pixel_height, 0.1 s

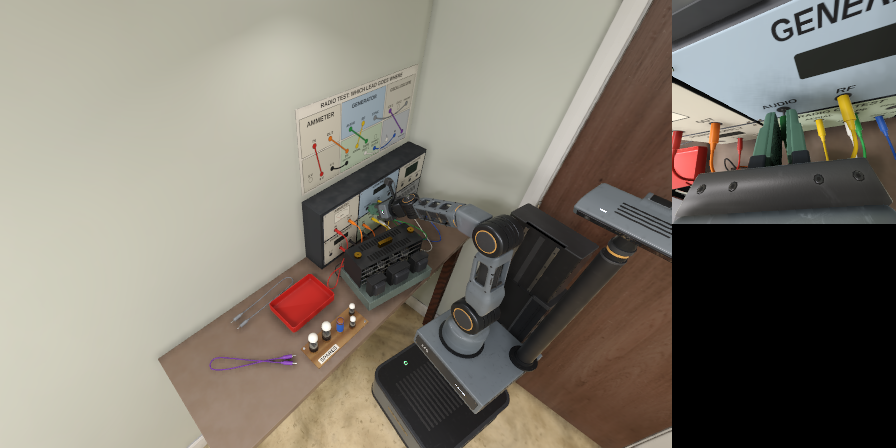R 158 842 995, -64 53 55, 71 14 69, 10. Base. Camera 1039, 1 68 73, 100 -1 0

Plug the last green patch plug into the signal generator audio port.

R371207197500500500490 B500500500
